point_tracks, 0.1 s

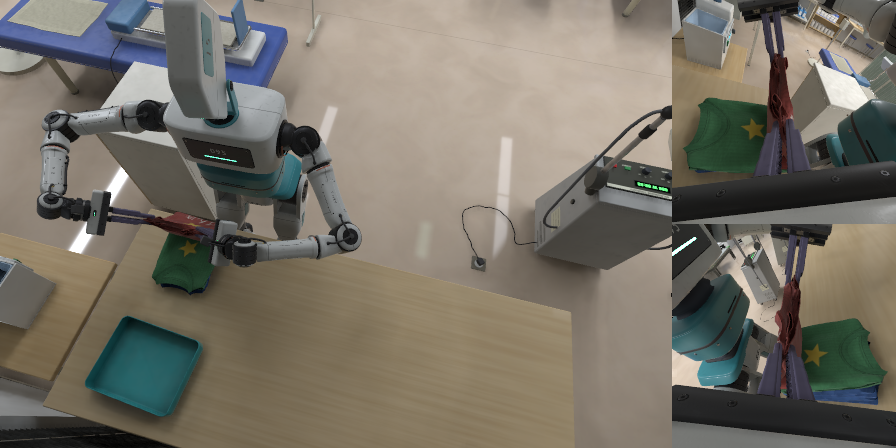R -591 -14 1224, 83 14 54, -22 97 7, 8. L -427 25 1209, -70 -21 68, 22 -97 -7, 7. Base. Camera 2100, 2 -46 -89
0: (106.0, 212.7, 1.159)
1: (150.2, 214.4, 1.223)
2: (148.6, 222.9, 1.225)
10: (218.2, 240.0, 1.127)
11: (200.2, 226.8, 1.208)
12: (198.5, 235.3, 1.210)
base: (0.000, 0.000, 0.000)

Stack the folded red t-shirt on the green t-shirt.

0: (105.1, 221.9, 1.164)
1: (149.1, 222.8, 1.228)
2: (147.7, 231.1, 1.230)
10: (216.6, 249.8, 1.133)
11: (198.7, 235.8, 1.213)
12: (197.4, 243.2, 1.216)
